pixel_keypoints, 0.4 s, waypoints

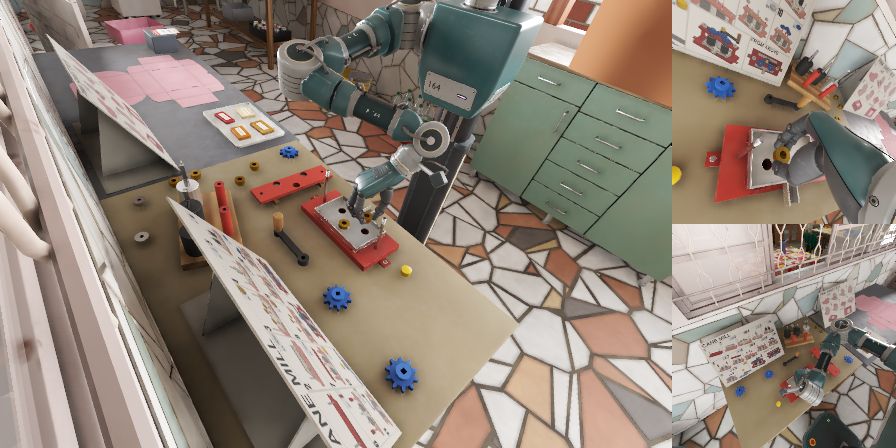R 73 -19 757, -11 71 70, -98 5 -21, 18, tips 15 29 124, 25 59 126, 6 64 125, -10 43 56, -22 42 50. Base. Camera 592, 11 -70 -71

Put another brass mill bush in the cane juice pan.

R539438535533495531524495536t502516495i497491497m500492497r500500500l501499500 B500500500
